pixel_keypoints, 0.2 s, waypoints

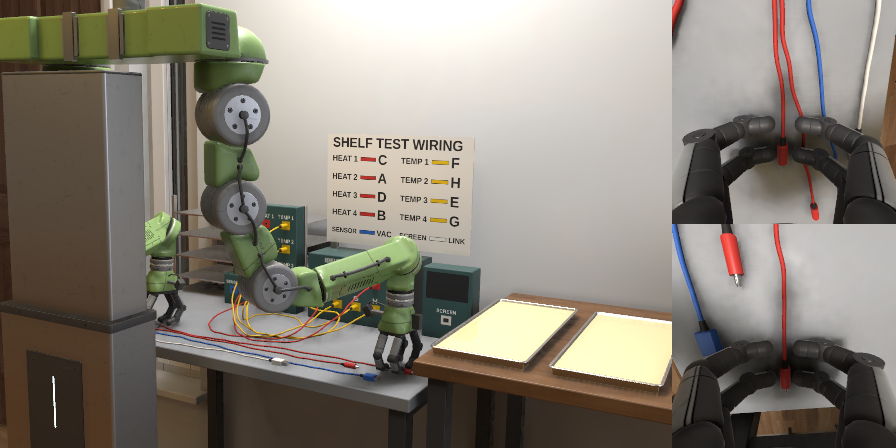R 133 320 1624, -2 99 14, 56 -11 82, 18, tips 19 -18 130, 18 16 130, -18 16 129, -18 -16 129. L -459 265 1942, -6 99 9, -67 3 -74, 18, tips 18 18 130, 18 -17 129, -18 -16 130, -18 17 130. Base. Camera 1351, 1 -99 -14

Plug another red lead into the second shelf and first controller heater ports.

R562642500554726499565717502t500500501i500502501m500502501r500498501 L325586500316655499331652502t500500500i500498501m500498501r500502501 B500500500
